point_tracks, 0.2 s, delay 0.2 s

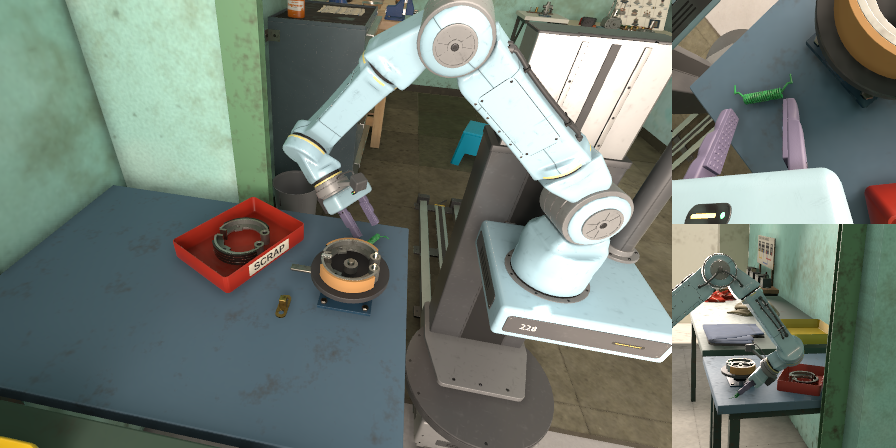R 43 13 746, 50 86 9, -64 43 -63, 48. Camera 1273, 6 -79 -61
0: (326.4, 177.2, 0.736)
1: (366.5, 222.3, 0.768)
2: (345.7, 237.6, 0.725)

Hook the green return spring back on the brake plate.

0: (332.3, 186.3, 0.738)
1: (371.9, 230.8, 0.770)
2: (351.6, 246.5, 0.727)
